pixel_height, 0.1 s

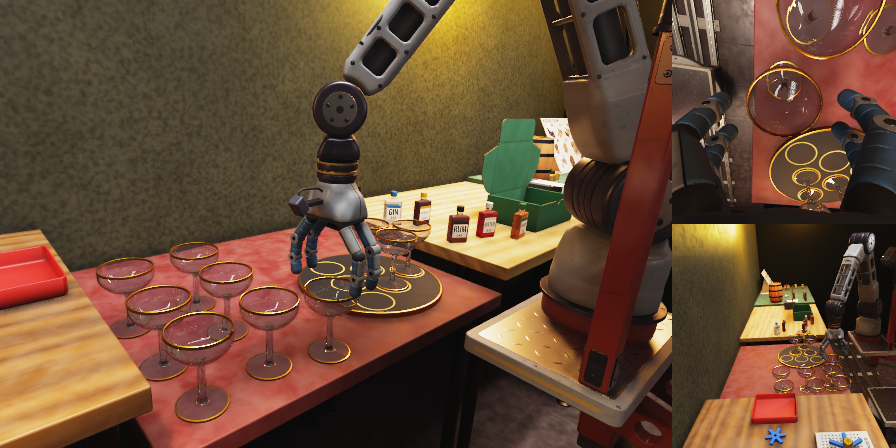R 7 270 638, 0 100 0, -77 0 64, 103, tips 19 -58 147, 18 60 147, -18 60 147, -18 -60 147. Camera 412, 1 28 96, 100 -5 0

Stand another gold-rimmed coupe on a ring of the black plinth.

R331284121500500500482t500509500i500489500m500489500r500511500
